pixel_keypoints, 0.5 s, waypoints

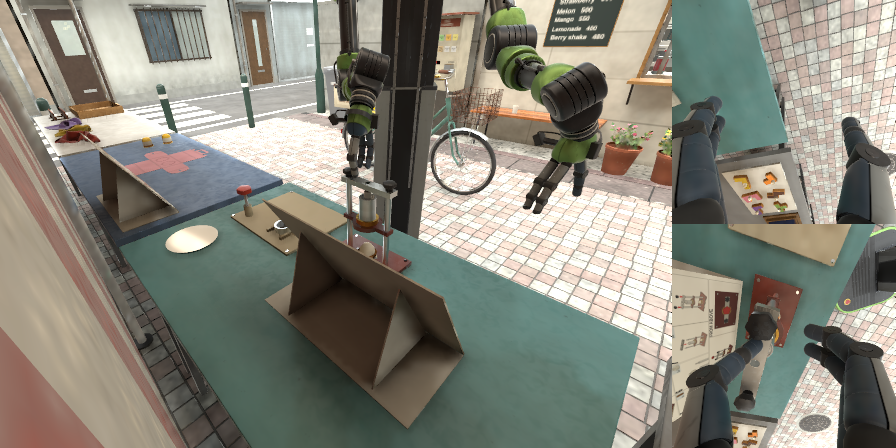R 62 -149 814, 3 85 52, 41 -49 77, 45, tips 0 -33 146, 12 30 146, -12 30 146. L 487 -58 695, 3 85 52, 90 -25 35, 126, tips 0 75 145, 12 -74 147, -12 -74 147. Base. Camera 1358, -4 -85 -52

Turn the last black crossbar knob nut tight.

R510337542507411543515401535t500503499i500500500m500500500 L736378502 B500500500
